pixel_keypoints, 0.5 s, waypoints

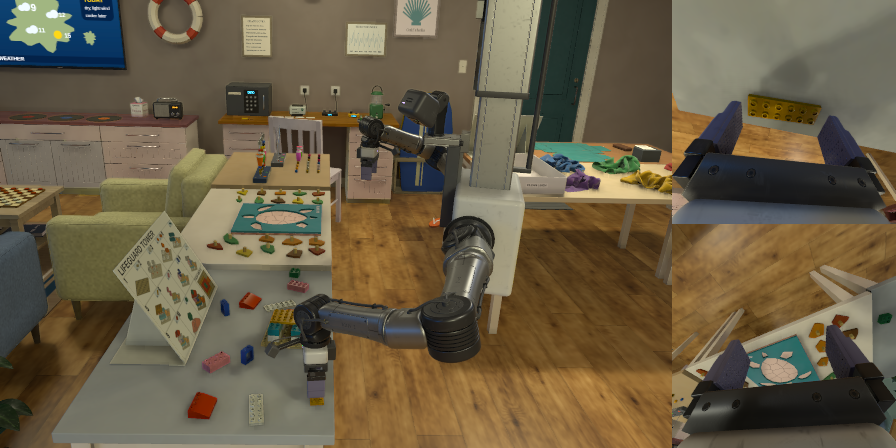R 124 -192 2023, -3 93 36, -25 34 -91, 94. L -51 362 1265, -2 93 36, -11 -36 93, 94. Base. Camera 832, 2 -93 -36

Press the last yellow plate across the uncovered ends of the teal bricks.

R533376500 L478674507476717506479763507 B500500500
